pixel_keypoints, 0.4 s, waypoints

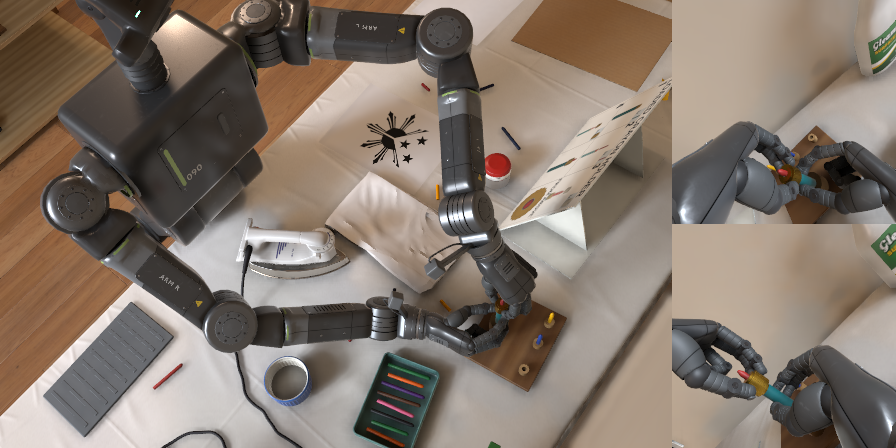R 306 172 1233, 90 -43 10, 42 76 -50, 11, tips 16 33 124, 24 58 125, 6 58 125, -10 42 56, -22 42 51. L 303 146 1191, 14 48 87, -70 -57 43, 16, tips 15 -29 124, 24 -60 126, 6 -59 126, -10 -43 56, -22 -41 51. Base. Camera 1270, -14 -49 -86

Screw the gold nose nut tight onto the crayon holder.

R605677500658629498664642502t502519493i498491497m500492496r500500500l501500500 L670577500663610498666625502t499487496i499508497m500506497r500500500l501500501 B500500500
